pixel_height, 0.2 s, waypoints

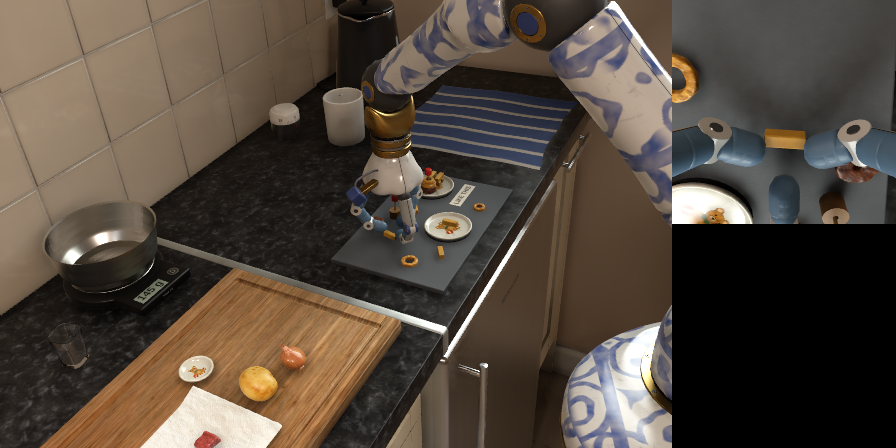R 36 642 919, 0 100 0, -35 0 94, 22, tips 0 -20 133, 17 11 132, -14 8 130. Base. Camera 659, -5 56 83, 100 9 0

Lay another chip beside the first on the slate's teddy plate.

R424205050500499500497t500502499i499496499m499500501 B501499500
